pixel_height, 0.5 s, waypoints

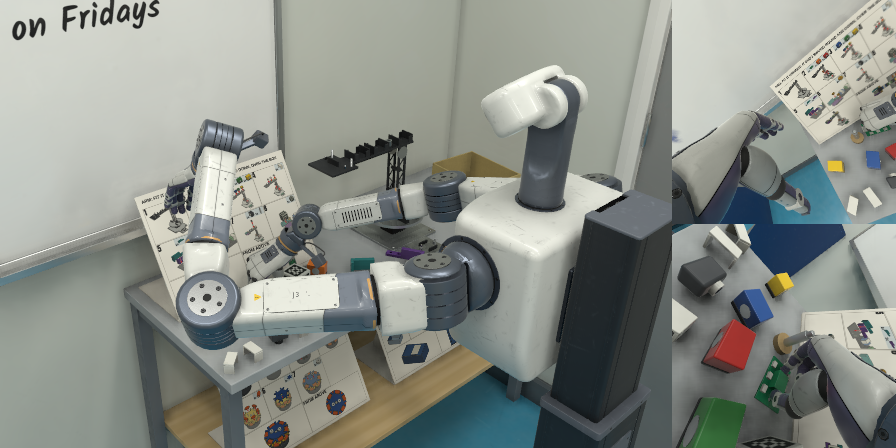R -164 1021 1493, -13 97 22, -88 -1 -47, 12, tips 15 28 124, 15 67 125, 7 43 67, -10 40 60, -21 40 55. L -255 707 1303, 0 100 0, 66 0 -75, 96, tips 15 12 123, 21 -106 124, 4 -106 125, -13 -107 122, -28 -104 102. Base. Camera 1039, 1 48 87, 100 -1 0

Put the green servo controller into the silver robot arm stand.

R270273080499494499488t501510498i502490498m500500497r500501496l500501497
